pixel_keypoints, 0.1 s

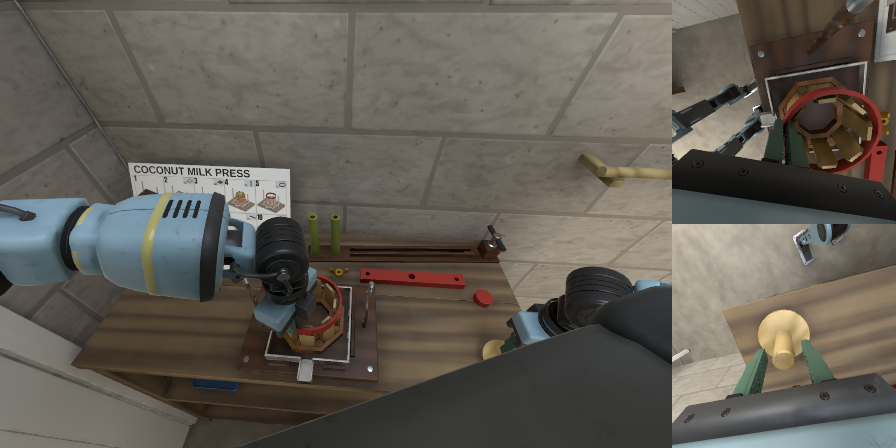R 368 254 507, 0 71 71, -100 -6 5, 48. L -82 192 486, -4 75 66, 45 -58 68, 5. Base. Head -16 45. Camera 618, 0 -71 -71

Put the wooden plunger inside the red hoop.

R720650502691690502676688498 L450594497459641495453655503
